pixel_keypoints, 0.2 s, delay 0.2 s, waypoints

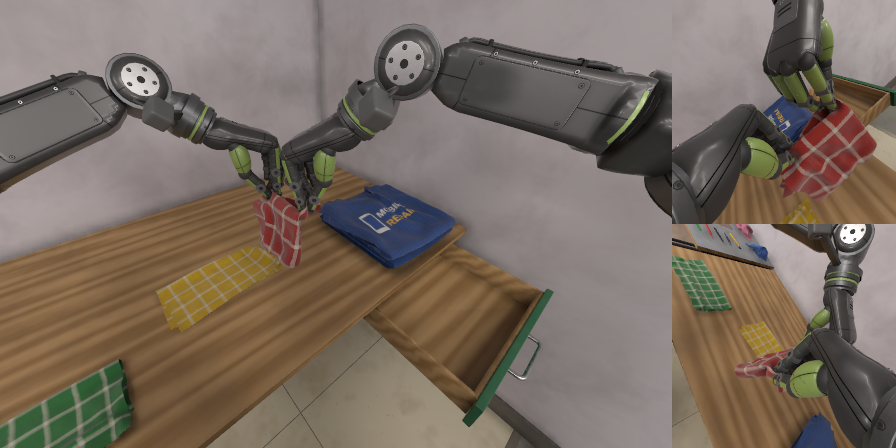R -45 -33 399, -10 79 61, -96 -23 14, 0, tips 15 41 125, 22 51 126, 4 48 126, -12 47 121, -28 49 109. L -113 -61 460, 23 79 57, -88 42 -22, 0, tips 15 -37 124, 22 -52 126, 4 -49 126, -13 -47 122, -28 -49 109. Base. Head 0 36. Camera 1295, 0 -81 -59

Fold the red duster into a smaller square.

R474354513476472510464468510t505542474i497475487m501488493l500500500 L408350504430454502444446505t505459477i497526487m501514492r500500500l500500500 B500500500 E500501
